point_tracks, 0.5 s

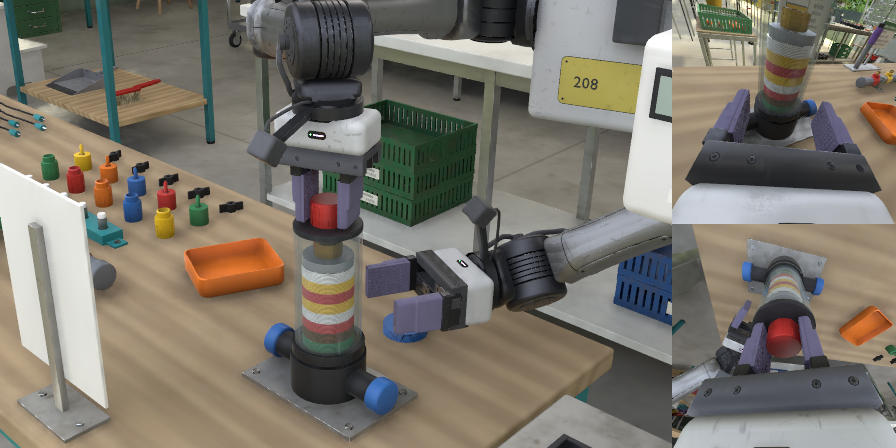R -8 -16 916, 0 91 41, -92 -16 35, 35. L 60 81 988, -95 14 -30, -33 -39 86, 74. Base. Camera 582, 0 -91 -41
0: (326.9, 93.0, 0.866)
1: (351.9, 211.2, 0.906)
2: (302.5, 203.0, 0.925)
10: (486.7, 279.6, 1.023)
11: (373.7, 277.6, 1.028)
12: (406.0, 316.8, 0.947)
base: (0.000, 0.000, 0.000)

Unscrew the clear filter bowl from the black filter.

0: (327.0, 93.1, 0.866)
1: (355.5, 215.0, 0.898)
2: (299.5, 199.5, 0.934)
10: (486.7, 279.6, 1.023)
11: (373.7, 277.7, 1.028)
12: (406.0, 316.9, 0.947)
